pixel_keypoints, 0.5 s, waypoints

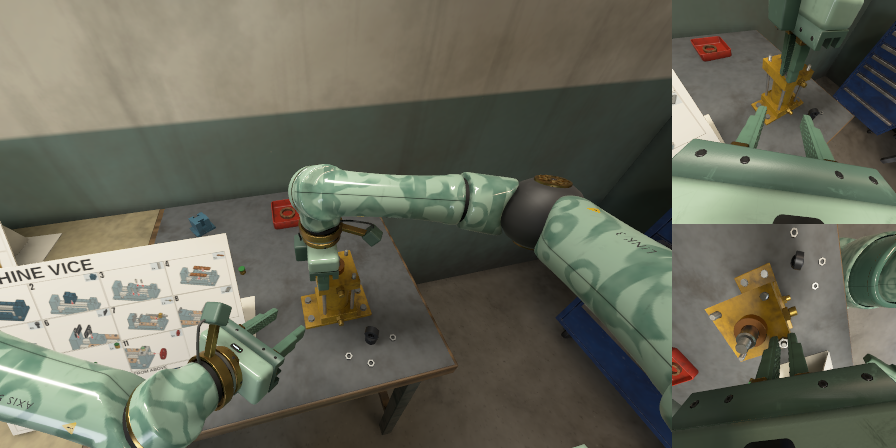R -25 108 552, 0 74 68, 10 67 -73, 12. L -86 167 474, 47 -16 87, 84 37 -39, 48. Base. Head -13 44. Camera 621, 0 -72 -69

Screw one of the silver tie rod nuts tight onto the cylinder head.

R484515499492576488480584513 L390713501 B500500500
